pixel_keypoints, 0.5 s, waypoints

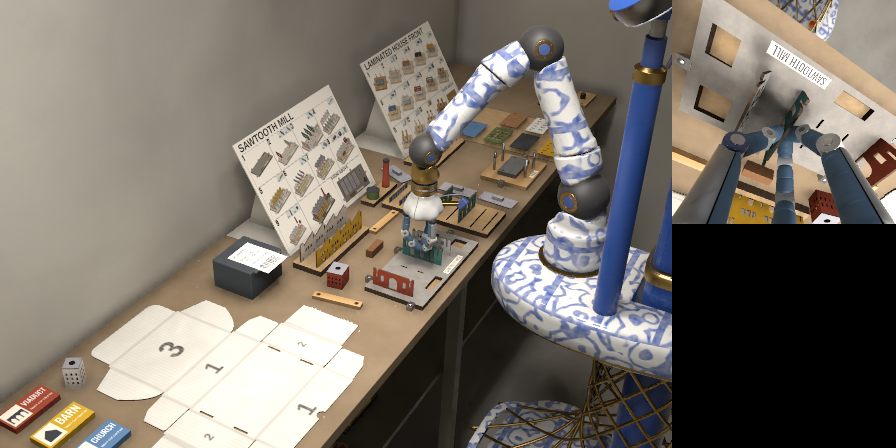R 203 49 2068, 2 84 55, -52 48 -71, 0, tips 0 -9 146, 5 5 146, -6 5 145. Base. Camera 1180, -1 -85 -53

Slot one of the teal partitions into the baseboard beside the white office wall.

R586466500587526501581535499t500496500i503502500m497502500 B500500500
